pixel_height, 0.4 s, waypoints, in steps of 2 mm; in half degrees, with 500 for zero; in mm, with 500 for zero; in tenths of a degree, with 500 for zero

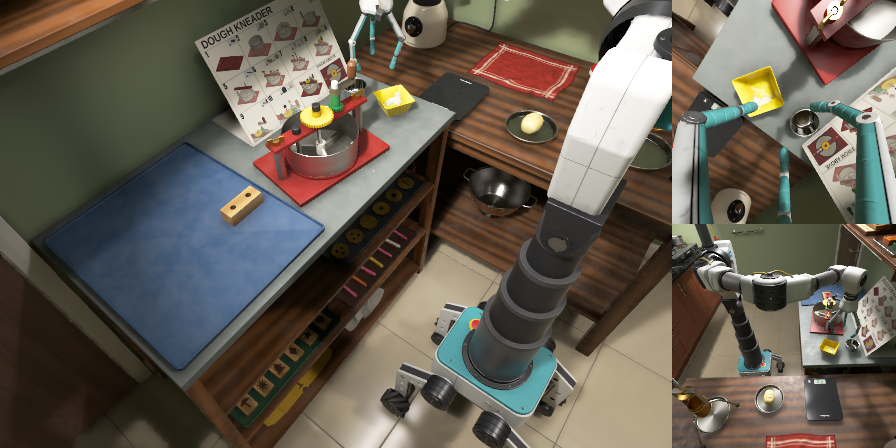R 74 694 1140, -1 100 0, -89 -1 46, 90, tips 0 -52 199, 44 26 199, -45 26 199. Base. Camera 1677, -4 78 63, 100 5 0

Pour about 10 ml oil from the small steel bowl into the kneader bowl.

done
